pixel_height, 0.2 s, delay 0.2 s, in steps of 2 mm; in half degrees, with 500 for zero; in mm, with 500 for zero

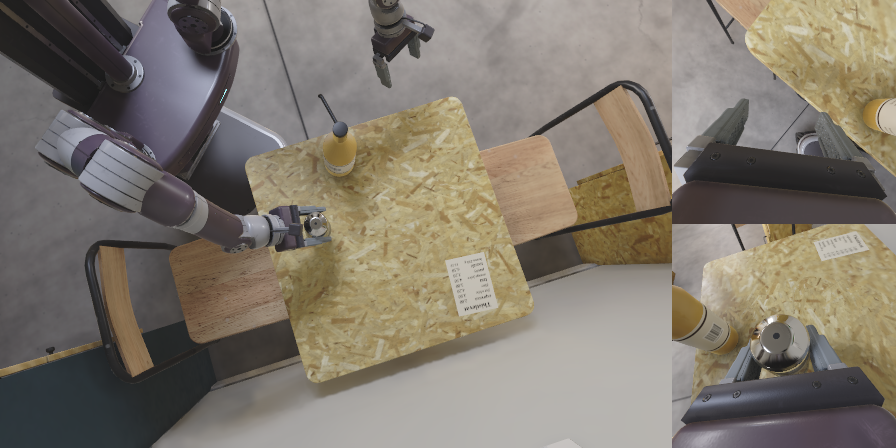R -35 980 110, 77 62 15, 19 0 -98, 60. L 157 975 499, 29 92 -28, -68 -1 -73, 94. Camera 1855, 0 99 11, 100 0 0

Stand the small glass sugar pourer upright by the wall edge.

R336240438500509500490 L399066440
